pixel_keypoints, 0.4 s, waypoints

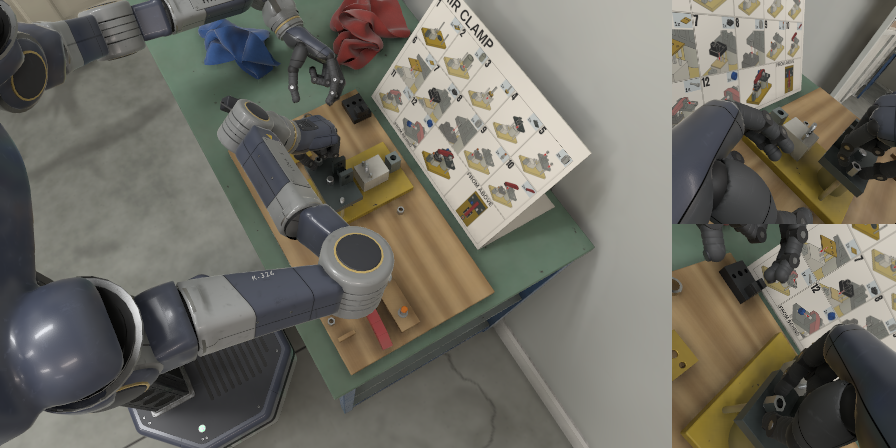R -33 -125 1051, 17 51 85, 72 -65 25, 7, tips 15 31 125, 16 61 125, 7 45 63, -10 43 56, -22 41 51. L -45 -251 1081, -7 99 10, -100 -7 5, 51, tips 15 -14 124, 23 -79 125, 7 -80 126, -10 -40 65, -21 -39 59. Base. Camera 1049, -2 -37 -93

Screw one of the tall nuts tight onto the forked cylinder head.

R464354493481414497481391503t500499501i499501500m500499504r501496505l501498505 L480216500460308500492311500t500500500r500500500l500500500
